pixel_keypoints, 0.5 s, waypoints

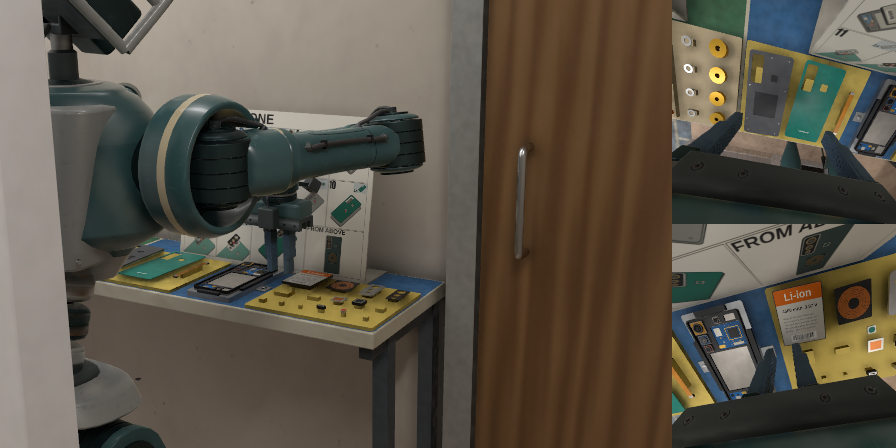R -99 73 1644, 1 97 26, 87 12 -48, 23. L -390 -27 1758, 1 97 25, 87 12 -47, 110. Base. Camera 527, -1 -97 -25

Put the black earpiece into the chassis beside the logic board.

R478493422468595423490601422 L292385500 B500500500
